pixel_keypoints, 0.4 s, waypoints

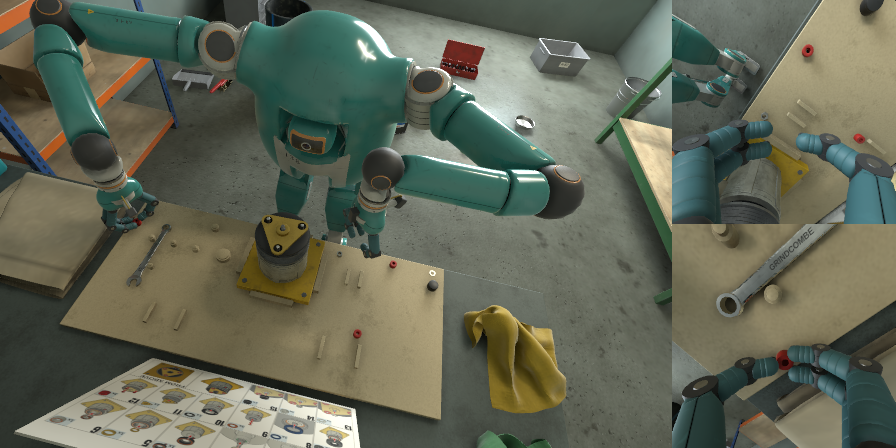R -495 -5 854, -12 57 81, -73 51 -46, 8, tips 0 -14 129, 12 12 131, -12 12 131. L 53 41 773, -11 57 81, 38 78 -50, 22, tips 0 20 129, 12 -19 131, -12 -19 131. Base. Camera 766, 12 -58 -81

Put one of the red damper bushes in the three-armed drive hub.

R283449500306493498298499502t500505497i500495497m500495497 L565500574555556563547530566t500500500i500499500m500500500 B500500500
